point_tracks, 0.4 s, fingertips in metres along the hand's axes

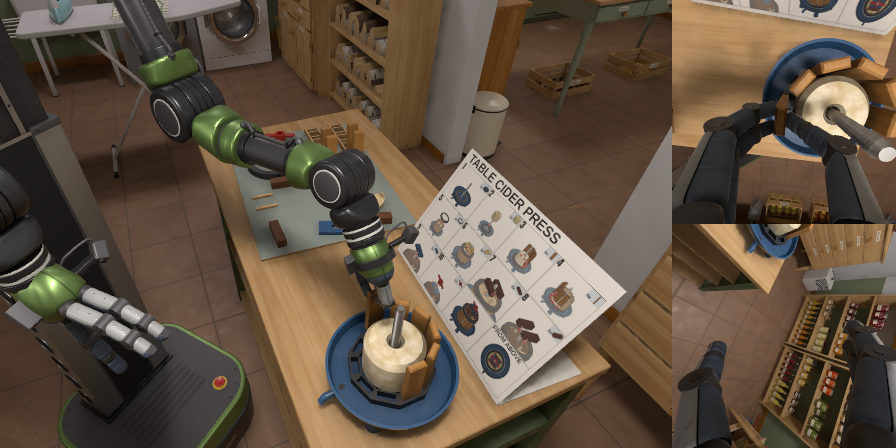R -252 158 537, 71 67 22, 60 -41 -69, 126, tips 0 -75 146, 12 74 147, -12 74 147. L 71 122 758, 15 63 76, 40 66 -63, 5, tips 0 8 144, 12 -14 146, -12 -14 146. Base. Camera 773, 1 -74 -67
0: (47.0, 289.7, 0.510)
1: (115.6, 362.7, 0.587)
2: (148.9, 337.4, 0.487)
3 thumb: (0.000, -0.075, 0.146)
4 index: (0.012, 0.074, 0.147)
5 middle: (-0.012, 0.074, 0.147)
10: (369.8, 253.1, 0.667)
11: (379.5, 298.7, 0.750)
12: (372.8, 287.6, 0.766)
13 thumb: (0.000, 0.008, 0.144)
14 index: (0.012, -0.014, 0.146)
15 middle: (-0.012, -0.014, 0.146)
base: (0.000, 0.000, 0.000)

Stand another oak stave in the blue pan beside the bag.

0: (47.0, 289.9, 0.510)
1: (115.6, 362.8, 0.587)
2: (148.9, 337.5, 0.487)
10: (372.4, 265.7, 0.677)
11: (380.5, 307.9, 0.763)
12: (375.4, 299.0, 0.775)
13 thumb: (0.000, -0.020, 0.127)
14 index: (0.012, 0.011, 0.133)
15 middle: (-0.012, 0.014, 0.131)
